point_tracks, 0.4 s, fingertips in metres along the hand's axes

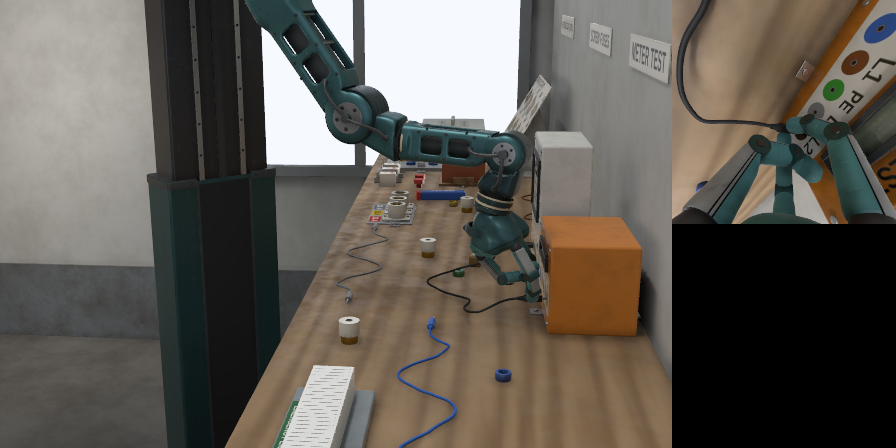R 316 117 1472, 45 88 16, 88 -40 -24, 19, tips 0 30 105, 10 6 149, -11 6 149. Base. Camera 1398, -2 -97 -25
0: (495.6, 230.2, 1.452)
1: (514.9, 298.4, 1.477)
2: (537.2, 289.2, 1.467)
3 thumb: (0.000, 0.030, 0.105)
4 index: (0.010, 0.006, 0.149)
5 middle: (-0.011, 0.006, 0.149)
base: (0.000, 0.000, 0.000)

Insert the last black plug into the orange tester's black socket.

0: (497.5, 230.4, 1.452)
1: (517.8, 298.2, 1.476)
2: (538.2, 289.7, 1.467)
4 index: (-0.008, -0.005, 0.136)
5 middle: (0.008, -0.005, 0.136)
